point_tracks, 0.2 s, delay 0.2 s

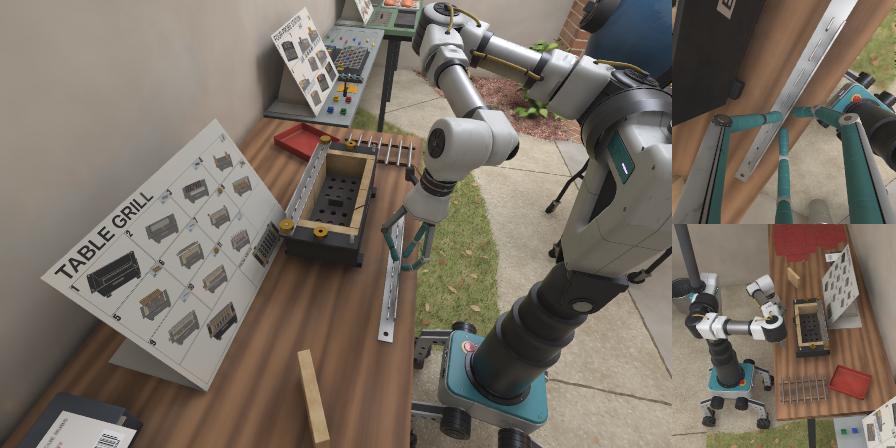R 143 75 738, -17 70 70, 96 27 -4, 20, tips 0 -9 199, 17 10 200, -18 10 199. Base. Camera 1462, 3 -71 -70
0: (418.5, 218.7, 0.655)
1: (391.1, 254.8, 0.739)
2: (408.8, 259.9, 0.737)
3: (0.000, -0.009, 0.199)
4: (0.017, 0.010, 0.200)
5: (-0.018, 0.010, 0.199)
base: (0.000, 0.000, 0.000)

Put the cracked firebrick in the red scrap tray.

0: (403.8, 168.4, 0.601)
1: (383.1, 215.7, 0.687)
2: (403.3, 219.2, 0.682)
3: (0.000, -0.011, 0.200)
5: (-0.018, 0.010, 0.200)
